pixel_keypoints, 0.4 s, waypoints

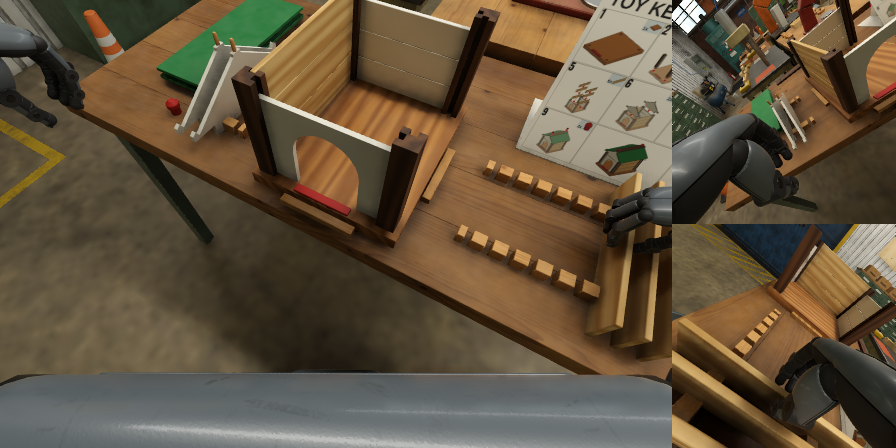R 483 29 535, 0 50 87, -87 -43 25, 19, tips 17 29 123, 25 65 125, 6 65 125, -14 65 121. L -382 -161 444, 0 50 87, -42 79 -45, 22, tips 17 -27 124, 25 -66 125, 6 -66 124, -14 -66 121. Base. Head 0 60. Camera 546, 0 -50 -87

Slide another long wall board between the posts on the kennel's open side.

R852467510798534510775520507t500502500i499497500m500497500r500498500 L142186500t500500500i500500500m500500500r500500500 B500500500
